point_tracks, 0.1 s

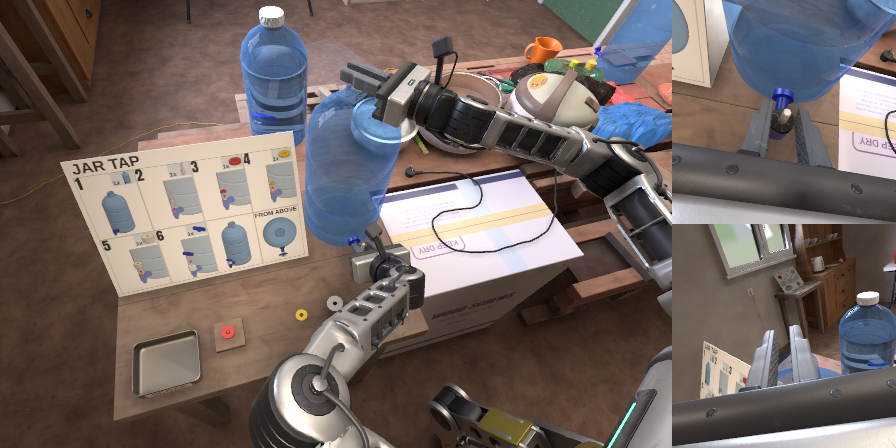R 25 -256 594, -85 -47 24, 52 -68 51, 14. L 60 52 780, -27 -26 93, 95 -20 22, 24. Base. Camera 759, 8 -56 -82
0: (414.4, 98.0, 0.565)
1: (344.8, 75.6, 0.586)
2: (354.7, 66.4, 0.603)
10: (383.5, 266.9, 0.668)
11: (371.3, 244.6, 0.785)
12: (352.5, 248.8, 0.775)
base: (0.000, 0.000, 0.000)

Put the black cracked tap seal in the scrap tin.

0: (409.6, 105.7, 0.581)
1: (341.9, 84.3, 0.603)
2: (351.9, 75.0, 0.620)
10: (384.7, 261.6, 0.654)
11: (367.0, 240.9, 0.767)
12: (358.3, 242.8, 0.763)
